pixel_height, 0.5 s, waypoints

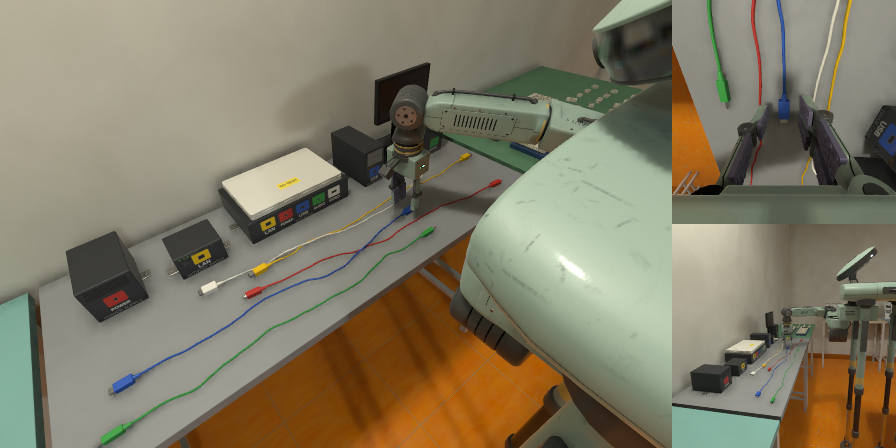R 147 540 677, 6 100 5, -65 0 76, 38. Base. Camera 591, -4 67 74, 100 6 0

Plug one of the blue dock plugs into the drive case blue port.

R405207020500500500488
